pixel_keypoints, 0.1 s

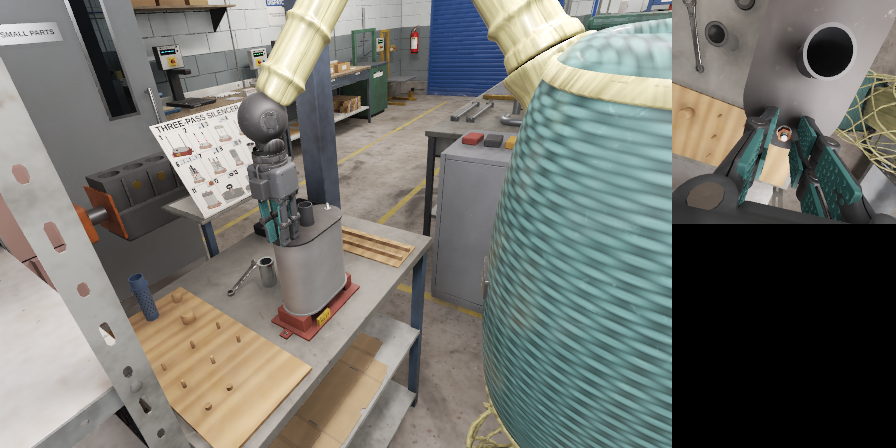R -111 16 737, 7 87 48, 85 20 -49, 24. Base. Camera 627, -7 -87 -49

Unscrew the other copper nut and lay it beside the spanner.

R437429499439505503453515496 B500500500
